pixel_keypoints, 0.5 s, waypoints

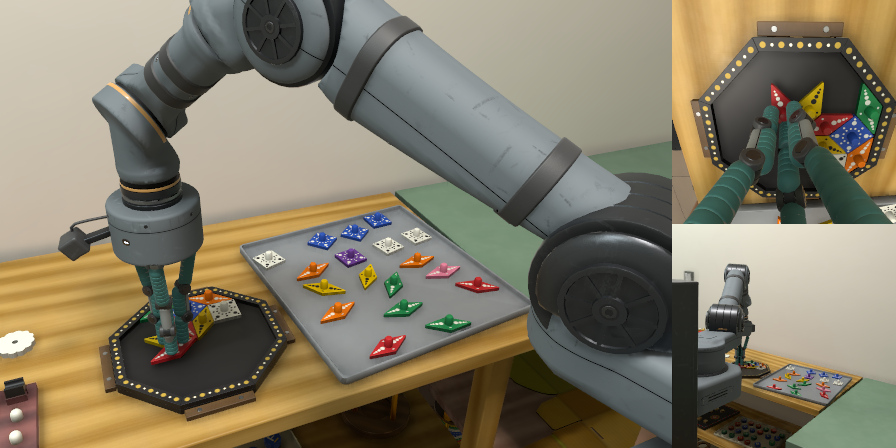R -206 143 744, -3 87 49, -92 -22 33, 11. Base. Camera 535, 3 -87 -49

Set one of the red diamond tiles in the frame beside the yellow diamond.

R327554506353680502323665509
